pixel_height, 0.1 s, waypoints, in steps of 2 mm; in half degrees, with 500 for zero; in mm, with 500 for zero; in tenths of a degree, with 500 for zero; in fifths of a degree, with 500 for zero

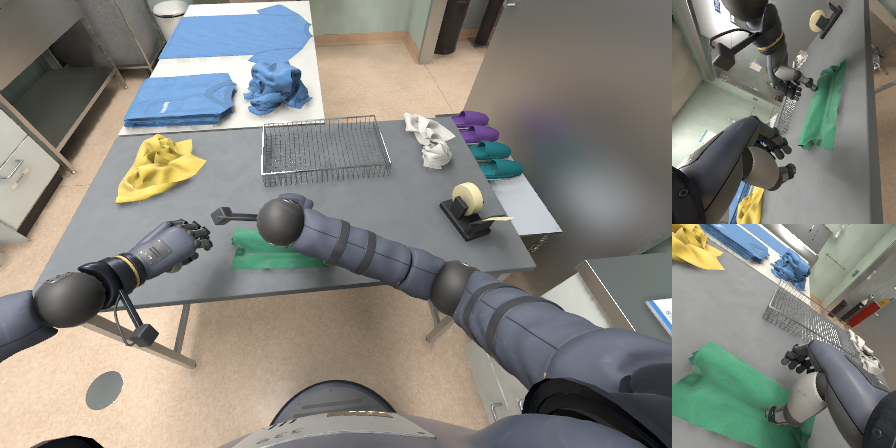R -111 536 374, -8 99 7, 4 -7 100, 67, tips 15 7 124, 21 89 125, 4 89 125, -12 89 121, -28 90 109. L -285 510 298, -4 86 52, -70 34 -62, 14, tips 15 -32 124, 21 -62 126, 4 -61 125, -12 -62 122, -27 -64 109. Base. Head -6 54. Camera 1437, 0 81 58, 100 0 0

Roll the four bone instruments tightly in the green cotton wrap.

R287229447501500500494t500502500i500499500m500499500r500498500l500499500 L198250463500500500501t500500500i500499499m500500500r500500500l500500500 B500500500 E499500
